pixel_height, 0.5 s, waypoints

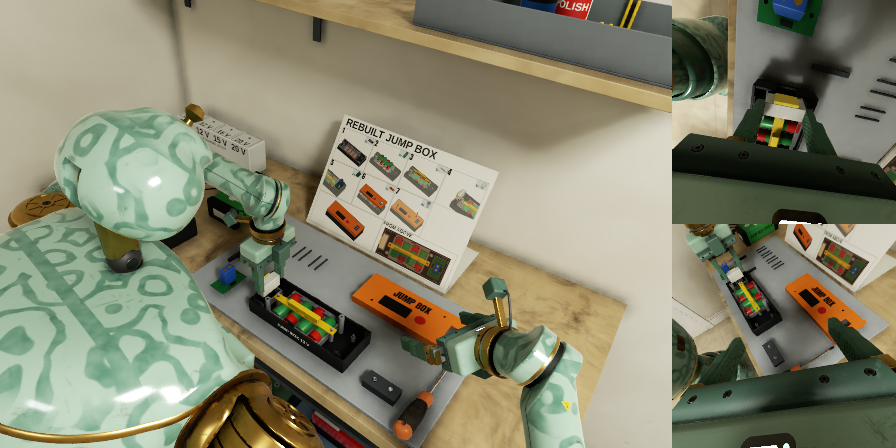R 197 607 513, -39 58 71, 88 1 48, 110. L -103 721 734, -1 100 1, 60 0 80, 49. Base. Camera 804, 3 61 79, 100 -5 0

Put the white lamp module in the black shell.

R437330196 L269280077498501500492 B500500500
